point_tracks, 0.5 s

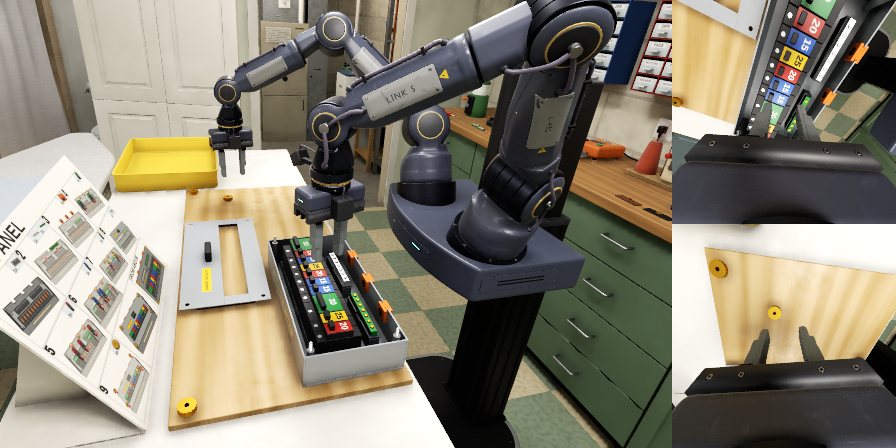R -294 -151 1199, -5 89 45, 88 -17 43, 42. L -15 46 729, -5 89 45, 82 -22 53, 34. Base. Camera 532, 6 -89 -45
0: (229.4, 128.5, 1.145)
1: (221.3, 171.5, 1.186)
2: (242.8, 168.9, 1.213)
10: (329.8, 185.1, 0.675)
11: (339.1, 245.5, 0.744)
12: (313.4, 253.4, 0.715)
base: (0.000, 0.000, 0.000)

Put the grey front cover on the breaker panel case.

0: (223.6, 145.4, 1.166)
1: (215.8, 187.1, 1.206)
2: (236.7, 184.0, 1.235)
10: (267.0, 173.2, 0.743)
11: (281.6, 230.3, 0.809)
12: (254.3, 235.3, 0.786)
